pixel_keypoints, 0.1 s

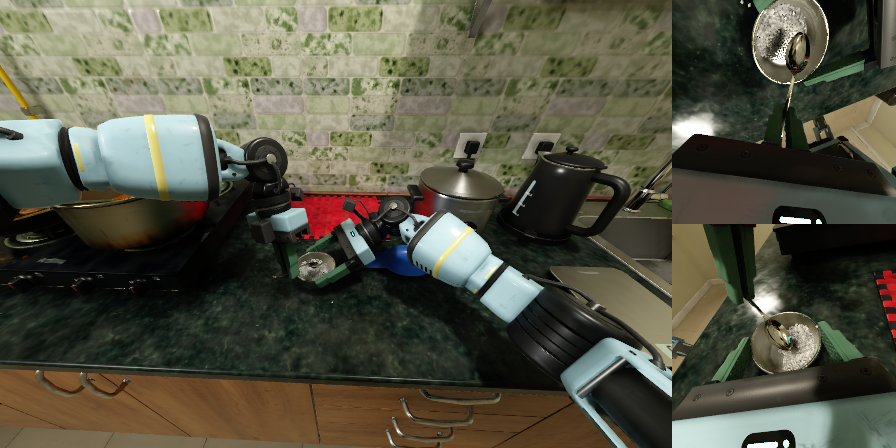R -43 93 508, -85 53 6, -29 -55 78, 91. L -89 91 437, 17 94 30, 81 4 -58, 7. Camera 414, 0 -81 -58

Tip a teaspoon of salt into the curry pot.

R525519500486585506475537495 L442478560460567523452566514
